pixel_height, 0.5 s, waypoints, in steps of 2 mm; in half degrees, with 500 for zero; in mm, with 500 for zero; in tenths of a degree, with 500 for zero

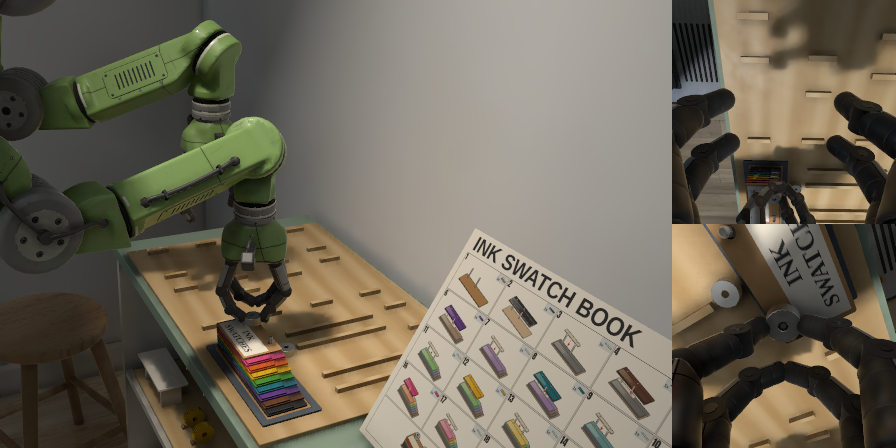R -93 557 1017, 0 100 8, -100 0 -1, 16, tips 17 -16 146, 18 16 146, -18 5 142, -18 -5 142. L -179 465 1182, 0 100 0, 88 0 48, 69, tips 18 42 147, 18 -42 147, -18 -42 147, -18 42 147. Base. Camera 1368, 2 38 93, 100 -5 0

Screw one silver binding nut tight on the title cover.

R256307405500531500486t501530483i501459475m500472482r500528482 L211206452500500500501t500500500m500499500r500500500
